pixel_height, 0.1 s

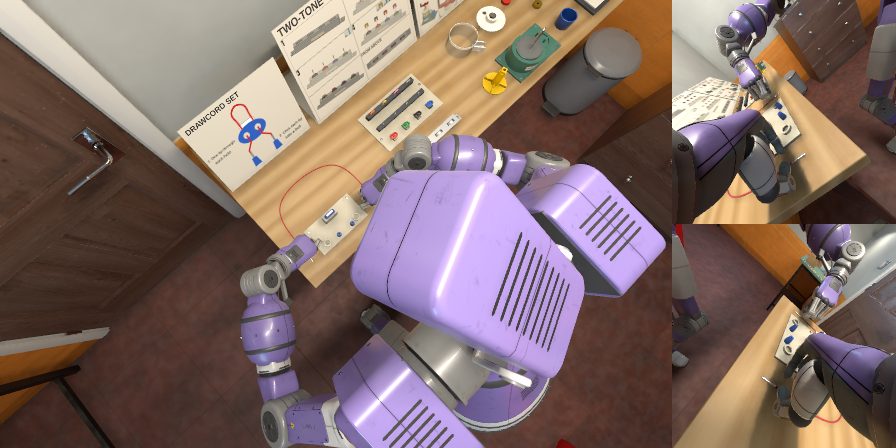R 105 1026 278, -7 99 11, -78 1 -63, 6, tips 18 32 106, 18 62 107, 6 43 74, -10 40 66. L -84 1026 122, 0 99 16, -75 11 -66, 6, tips 18 -32 106, 18 -62 108, 6 -44 74, -10 -40 66. Base. Camera 1038, 0 98 19, 100 0 0

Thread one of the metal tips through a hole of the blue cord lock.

R372198002489498492501t499500499i500500500m499500500r500500500 L306251001494506489501t500500500i500500500m500500501r500500500
